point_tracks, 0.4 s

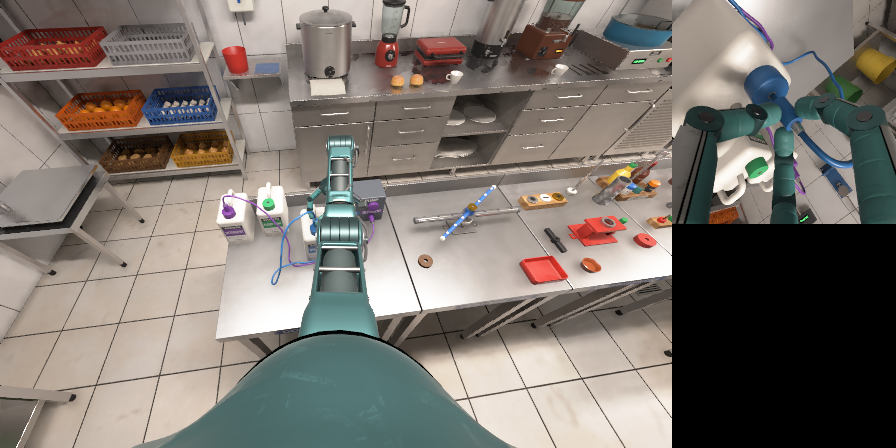R -56 -16 794, -50 75 43, -66 -1 -75, 17, tips 0 -12 148, 17 10 151, -17 10 151. Base. Camera 829, 0 -61 -79
0: (336.3, 186.6, 0.742)
1: (321.4, 218.0, 0.808)
2: (312.8, 217.7, 0.780)
3: (0.000, -0.012, 0.148)
4: (0.017, 0.010, 0.151)
5: (-0.017, 0.010, 0.151)
base: (0.000, 0.000, 0.000)

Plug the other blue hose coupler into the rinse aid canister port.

0: (336.3, 182.5, 0.728)
1: (321.6, 214.8, 0.796)
2: (311.9, 214.4, 0.765)
3: (0.000, -0.019, 0.151)
4: (0.018, 0.011, 0.152)
5: (-0.018, 0.010, 0.152)
